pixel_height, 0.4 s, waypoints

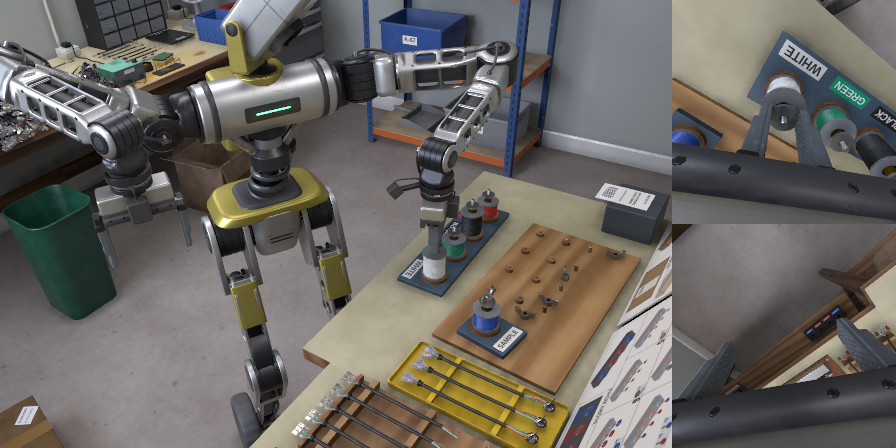R -347 577 805, 0 100 0, 92 0 40, 110. L 156 766 1030, 0 100 0, 29 0 96, 27. Base. Camera 868, -4 56 83, 100 7 0

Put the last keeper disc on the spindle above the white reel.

R150247291 L434243101500500500515 B500500500
